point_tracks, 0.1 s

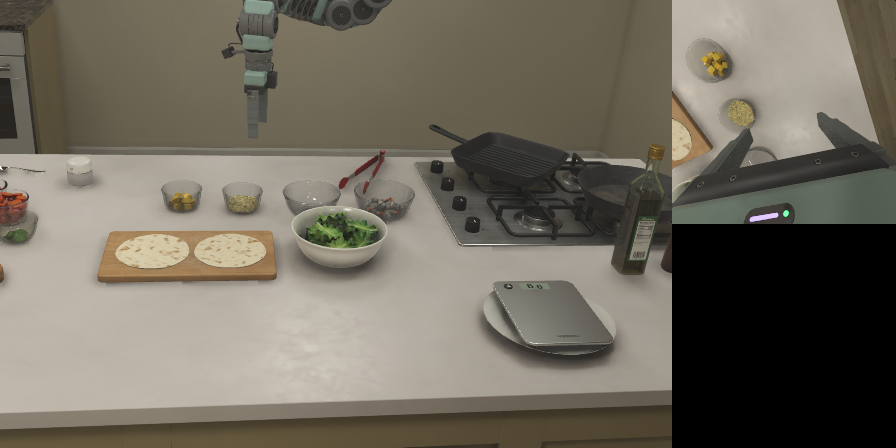R -195 -246 1967, -5 90 44, 10 -43 90, 110. Base. Camera 831, 6 -90 -44
0: (257.2, 76.9, 1.914)
1: (251.6, 132.7, 1.908)
2: (261.4, 115.8, 2.025)
base: (0.000, 0.000, 0.000)

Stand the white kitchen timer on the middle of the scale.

0: (257.1, 76.8, 1.913)
1: (251.5, 132.6, 1.908)
2: (261.3, 115.8, 2.024)
base: (-0.011, 0.057, -0.086)
